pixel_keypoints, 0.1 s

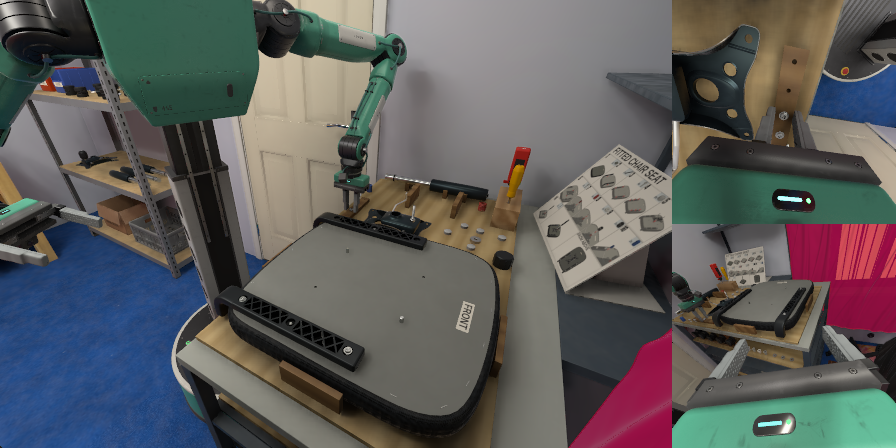R -483 27 545, 96 26 7, -8 52 -85, 110. L 53 -57 1046, 1 86 51, -86 -25 44, 26. Base. Camera 523, -1 -86 -51

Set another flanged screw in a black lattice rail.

R166495500 L515426500511473494517475505 B500500500
